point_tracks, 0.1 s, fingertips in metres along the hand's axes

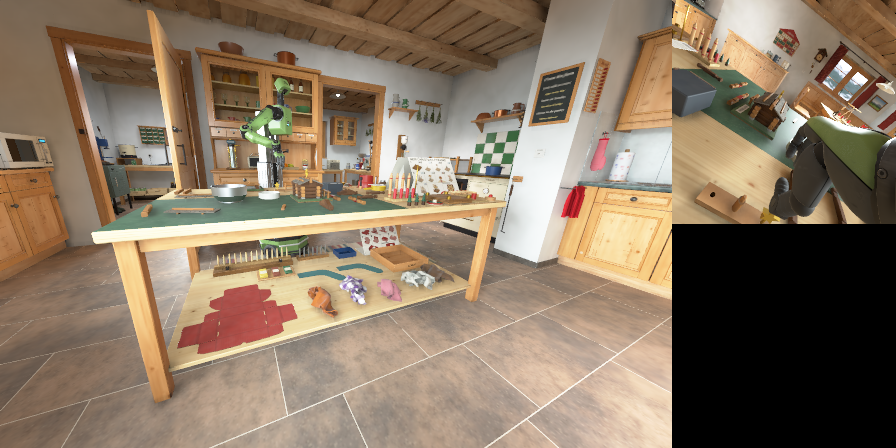R -385 -397 1620, 7 100 6, 37 3 -93, 19, tips 16 23 106, 17 70 108, 6 43 75, -10 41 66. Base. Camera 988, 2 -96 -27
0: (280.3, 151.2, 1.613)
1: (281.3, 168.6, 1.638)
2: (282.1, 167.5, 1.602)
3 thumb: (0.016, 0.023, 0.106)
4 index: (0.017, 0.070, 0.108)
5 middle: (0.006, 0.043, 0.075)
6 ring: (-0.010, 0.041, 0.066)
base: (0.000, 0.000, 0.000)

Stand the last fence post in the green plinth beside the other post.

0: (280.8, 154.3, 1.608)
1: (281.8, 171.6, 1.635)
2: (282.3, 170.7, 1.598)
5 middle: (0.006, 0.043, 0.074)
6 ring: (-0.010, 0.040, 0.065)
